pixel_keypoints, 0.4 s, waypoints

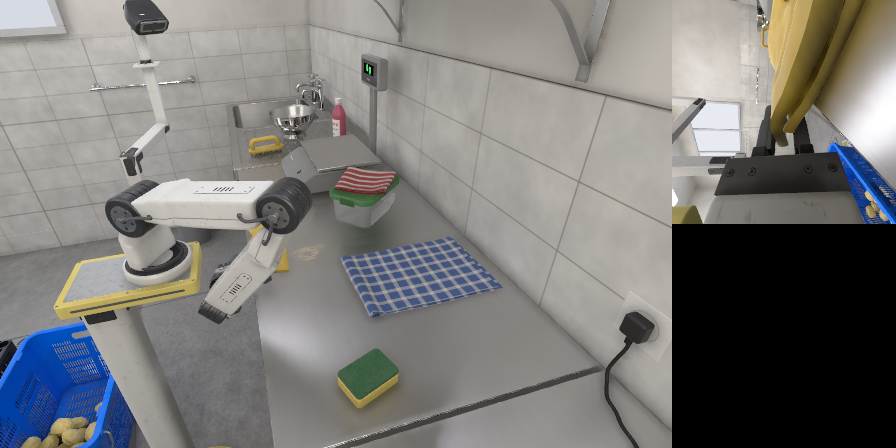R -262 102 1001, 2 -44 90, 32 85 41, 17. Camera 1501, -4 -86 -52

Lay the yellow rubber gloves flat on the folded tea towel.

R388591495400547500403556493
